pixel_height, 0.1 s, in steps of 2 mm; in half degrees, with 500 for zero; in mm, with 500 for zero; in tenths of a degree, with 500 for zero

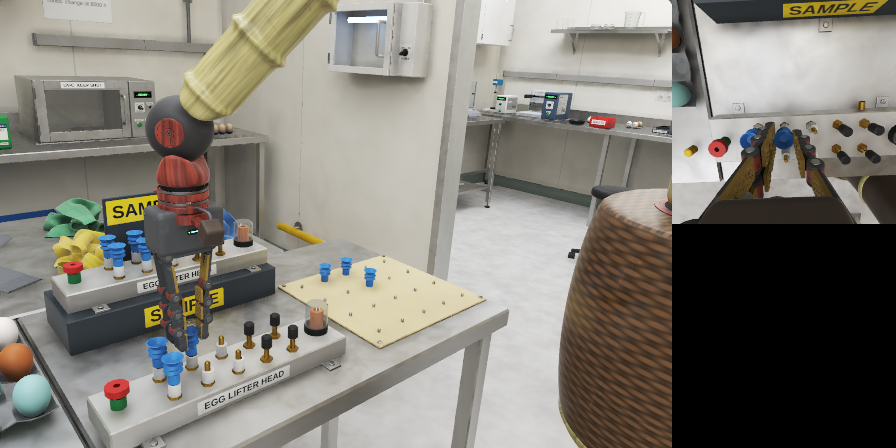R -188 372 648, 0 100 0, 75 0 66, 25. Base. Camera 1319, 1 31 95, 100 -5 0

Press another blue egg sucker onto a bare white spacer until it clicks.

R191338465500500499476 B500500500
